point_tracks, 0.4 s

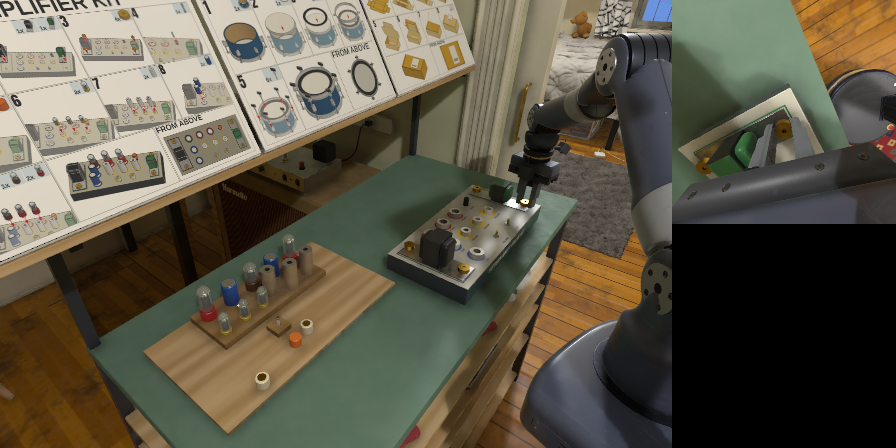R 504 -62 1145, 2 85 53, 61 41 -67, 23. Base. Camera 647, -2 -84 -54
0: (535.3, 157.9, 1.081)
1: (517.5, 196.8, 1.159)
2: (532.3, 202.9, 1.130)
base: (0.000, 0.000, 0.000)

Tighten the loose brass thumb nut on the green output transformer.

0: (535.0, 158.0, 1.082)
1: (524.2, 197.2, 1.158)
2: (525.6, 202.8, 1.132)
